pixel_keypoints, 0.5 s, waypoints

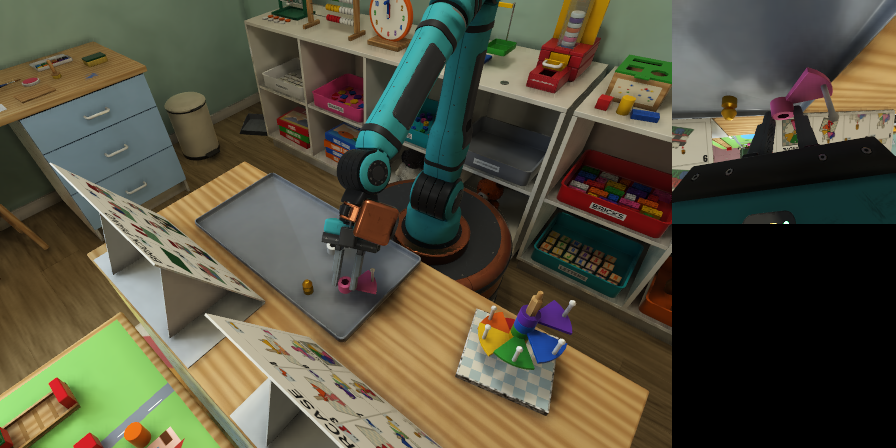R 18 116 787, -16 98 11, 95 19 -26, 26. Camera 688, -6 -72 -69

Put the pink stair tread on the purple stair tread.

R590457283595569272608565291
